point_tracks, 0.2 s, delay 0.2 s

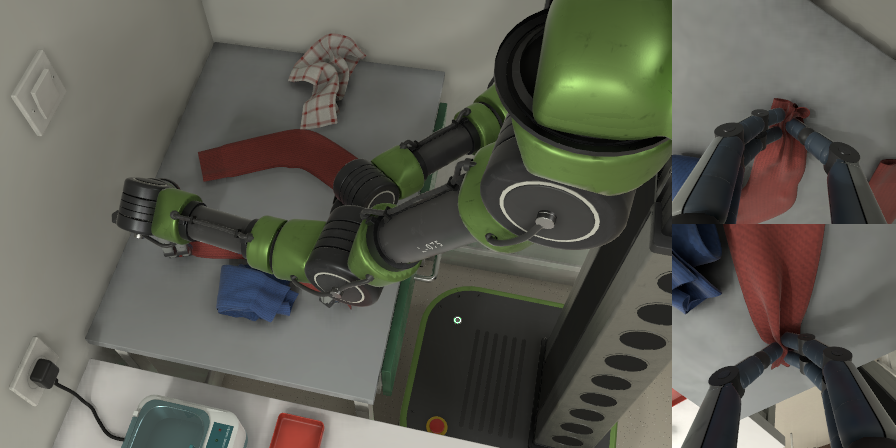R 16 113 1241, 8 50 86, 64 -69 34, 0, tips 0 -10 145, 12 6 147, -12 6 147. L -276 34 1312, 7 53 85, -15 -83 53, 1, tips 0 11 146, 12 -7 147, -12 -8 147. Base. Camera 1277, -7 -51 -85
0: (339.2, 257.2, 1.137)
1: (340.9, 294.2, 1.237)
2: (348.5, 285.7, 1.244)
3: (0.000, -0.010, 0.145)
4: (0.012, 0.006, 0.147)
5: (-0.012, 0.006, 0.147)
10: (161.9, 204.7, 1.210)
11: (179.6, 236.8, 1.317)
12: (180.0, 246.9, 1.306)
13: (0.000, 0.011, 0.146)
14: (0.012, -0.007, 0.147)
15: (-0.012, -0.008, 0.147)
base: (0.000, 0.000, 0.000)

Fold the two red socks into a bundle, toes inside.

0: (339.9, 248.8, 1.131)
1: (341.7, 287.1, 1.231)
2: (349.2, 278.5, 1.238)
3: (0.000, 0.008, 0.136)
4: (0.012, -0.009, 0.139)
5: (-0.012, -0.009, 0.139)
10: (161.6, 199.0, 1.203)
11: (179.2, 231.7, 1.310)
12: (179.7, 241.2, 1.300)
13: (0.000, -0.004, 0.139)
14: (0.012, 0.006, 0.141)
15: (-0.012, 0.005, 0.142)
